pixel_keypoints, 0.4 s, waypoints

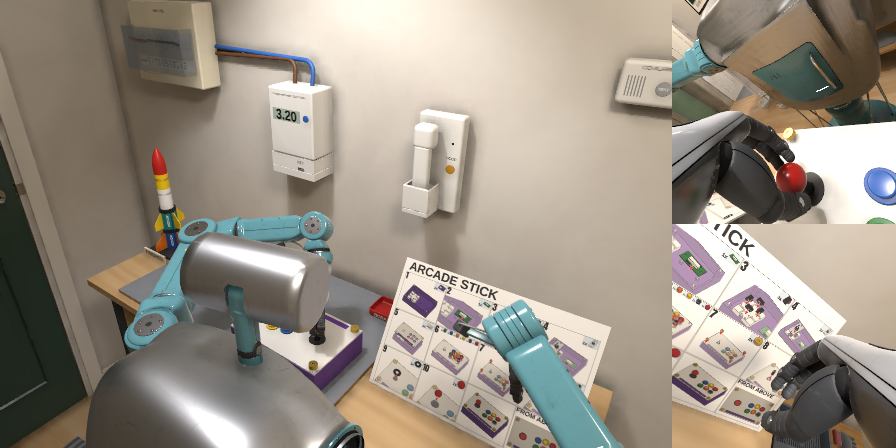R 325 285 829, 1 89 47, 80 -29 53, 25, tips 15 27 124, 24 67 126, 6 67 125. L -46 229 1111, 1 89 47, -11 -46 88, 38, tips 16 -20 125, 24 -73 126, 6 -73 125. Base. Camera 842, -1 -89 -46

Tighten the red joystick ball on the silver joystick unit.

R699664500680753502693737498t500500500i500500500m500500500 L464546500464602500467624501t500500500i500500500m500500500 B500500500
